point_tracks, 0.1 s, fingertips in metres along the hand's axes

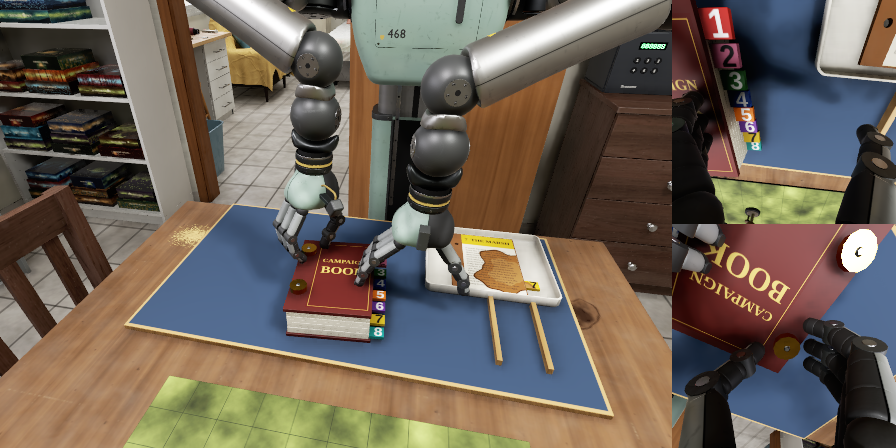R -46 37 716, -7 87 50, -86 21 -47, 39, tips 0 -29 145, 23 28 146, 0 28 147, -23 27 146. L 125 94 657, -6 84 54, 98 16 -14, 126, tips 0 85 139, 23 -83 141, 0 -83 141, -23 -83 141. Base. Camera 506, -1 -84 -54
0: (312.1, 182.5, 0.657)
1: (324.0, 239.7, 0.730)
2: (294.7, 247.3, 0.702)
3 thumb: (0.000, -0.029, 0.145)
4 index: (0.023, 0.028, 0.146)
5 middle: (0.000, 0.028, 0.147)
6 ring: (-0.023, 0.027, 0.146)
10: (423.3, 218.5, 0.592)
11: (455.3, 287.4, 0.647)
12: (366.7, 271.9, 0.667)
13 thumb: (0.000, 0.085, 0.139)
14 index: (0.023, -0.083, 0.141)
15 middle: (0.000, -0.083, 0.141)
16 ring: (-0.023, -0.083, 0.141)
base: (0.000, 0.000, 0.000)

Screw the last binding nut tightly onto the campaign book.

0: (312.7, 183.6, 0.658)
1: (320.9, 241.5, 0.728)
2: (299.1, 247.2, 0.707)
3 thumb: (0.000, -0.020, 0.145)
4 index: (0.023, 0.019, 0.146)
5 middle: (0.000, 0.019, 0.147)
6 ring: (-0.023, 0.019, 0.146)
10: (419.2, 224.0, 0.600)
11: (456.9, 289.9, 0.652)
12: (368.5, 278.9, 0.677)
13 thumb: (0.000, 0.084, 0.140)
14 index: (0.023, -0.073, 0.146)
15 middle: (0.000, -0.075, 0.144)
16 ring: (-0.023, -0.077, 0.144)
